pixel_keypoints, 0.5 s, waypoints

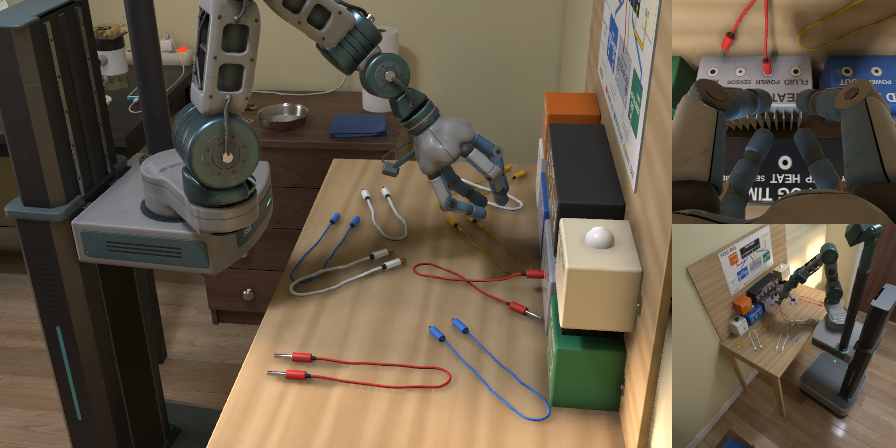R 246 -42 1373, 66 71 24, 65 -70 30, 38, tips 0 -29 157, 28 0 158, 0 28 158, -29 0 157. Base. Camera 1551, -5 -88 -47

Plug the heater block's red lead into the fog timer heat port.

R607428519641525521660492520t500500500i500500500m500500500r500500500 B500500500
